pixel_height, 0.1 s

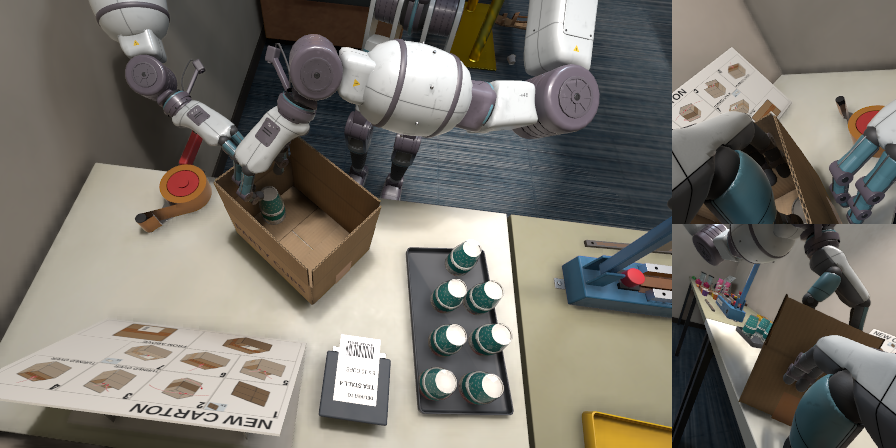R -195 705 521, 41 89 -18, 62 -42 -67, 110, tips 22 -7 153, 30 123 155, 6 124 154. L -123 616 414, -4 100 4, 67 -1 74, 47, tips 22 -24 153, 30 -91 154, 6 -92 155. Base. Camera 784, 3 89 45, 100 -3 0

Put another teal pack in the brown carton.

R244161078500500500501t500500500i500501500m500500500 L265161232501500499501t500501500i500500500m500500500
